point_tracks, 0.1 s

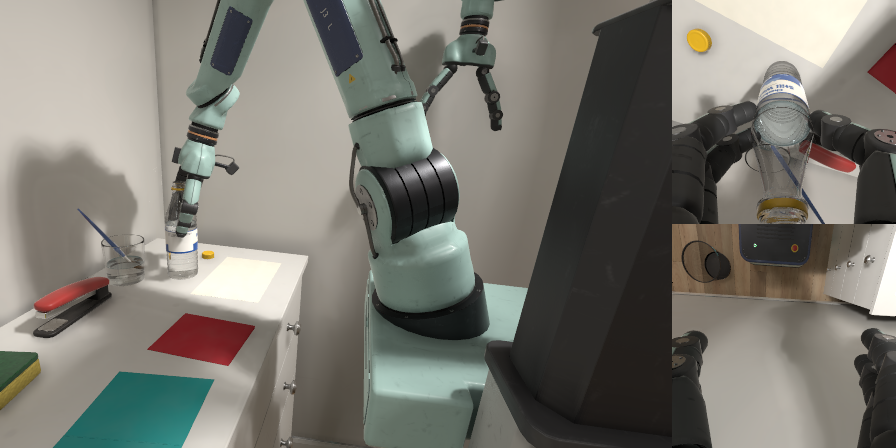R 289 -250 829, -9 95 29, -99 -11 5, 152, tips 0 -92 177, 15 90 178, -15 90 178. L -334 -5 756, -31 93 18, 42 30 -85, 50, tips 0 36 176, 15 -36 178, -15 -36 178. Camera 1237, 9 -95 -29
0: (466.7, 62.7, 0.794)
1: (493.4, 121.1, 0.824)
2: (420.0, 114.2, 0.833)
3: (0.000, -0.092, 0.177)
4: (0.015, 0.090, 0.178)
5: (-0.015, 0.090, 0.178)
10: (193.9, 167.3, 0.734)
11: (181.6, 225.7, 0.726)
12: (180.1, 216.0, 0.786)
13: (0.000, 0.036, 0.176)
14: (0.015, -0.036, 0.178)
15: (-0.015, -0.036, 0.178)

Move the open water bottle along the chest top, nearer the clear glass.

0: (466.7, 62.7, 0.794)
1: (493.3, 121.1, 0.824)
2: (420.0, 114.2, 0.834)
10: (194.3, 171.7, 0.735)
11: (182.1, 229.0, 0.732)
12: (180.8, 221.2, 0.780)
13: (0.000, 0.022, 0.172)
14: (0.015, -0.023, 0.175)
15: (-0.015, -0.024, 0.175)
